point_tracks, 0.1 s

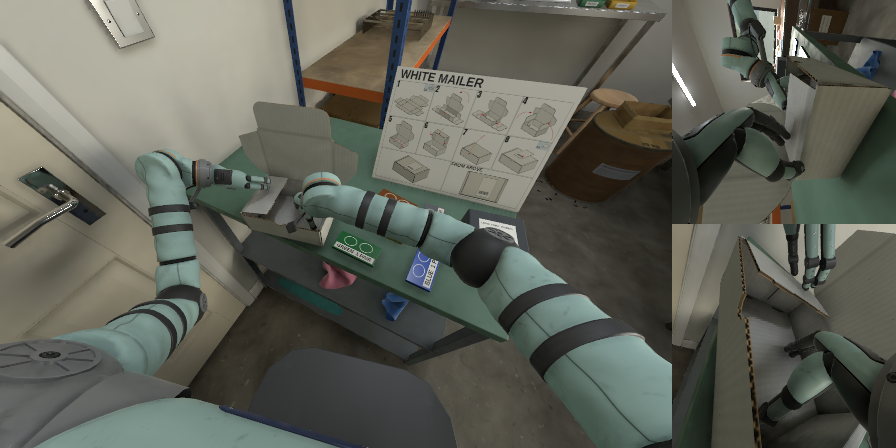R -83 -18 622, 1 57 82, -51 -71 49, 81, tips 13 -11 102, 18 89 104, 4 90 105. L -206 -103 598, 40 -4 92, -92 -6 39, 35, tips 13 -16 104, 18 -64 106, 4 -63 105. Base. Camera 501, -3 -59 -81
0: (298.7, 186.3, 0.523)
1: (313.4, 229.6, 0.597)
2: (297.4, 204.4, 0.647)
3: (0.013, -0.011, 0.102)
4: (0.018, 0.089, 0.104)
5: (0.004, 0.090, 0.105)
10: (218.4, 177.9, 0.488)
11: (249.8, 184.5, 0.609)
12: (265.8, 184.3, 0.587)
13: (0.013, -0.016, 0.104)
14: (0.018, -0.064, 0.106)
15: (0.004, -0.063, 0.105)
base: (0.000, 0.000, 0.000)

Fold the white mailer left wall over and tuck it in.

0: (299.6, 189.6, 0.532)
1: (313.4, 230.9, 0.608)
2: (298.5, 207.8, 0.654)
3: (0.012, -0.005, 0.103)
4: (0.018, 0.090, 0.104)
5: (0.006, 0.079, 0.107)
10: (223.1, 182.2, 0.505)
11: (254.2, 184.6, 0.624)
12: (269.7, 186.8, 0.601)
14: (0.018, -0.067, 0.105)
